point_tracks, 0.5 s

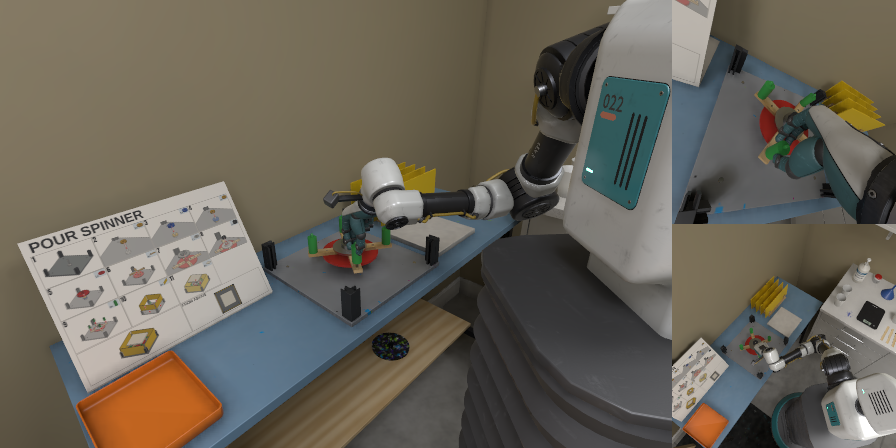R 47 54 919, 5 90 43, -37 -38 85, 17, tips 14 31 124, 23 62 125, 6 63 125, -10 43 56, -22 42 51. Base. Camera 573, -5 -90 -44
0: (353.3, 198.9, 0.868)
1: (358.0, 249.3, 0.904)
2: (351.7, 242.6, 0.935)
3: (0.014, 0.031, 0.124)
4: (0.023, 0.062, 0.125)
5: (0.006, 0.063, 0.125)
6: (-0.010, 0.043, 0.056)
7: (-0.022, 0.042, 0.051)
base: (0.000, 0.000, 0.000)

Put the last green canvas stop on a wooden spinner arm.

0: (353.7, 205.9, 0.875)
1: (356.9, 254.1, 0.918)
2: (353.3, 250.1, 0.936)
3: (0.015, 0.045, 0.120)
4: (0.022, 0.057, 0.124)
5: (0.006, 0.055, 0.122)
6: (-0.010, 0.043, 0.055)
7: (-0.021, 0.042, 0.051)
base: (0.000, 0.000, 0.001)
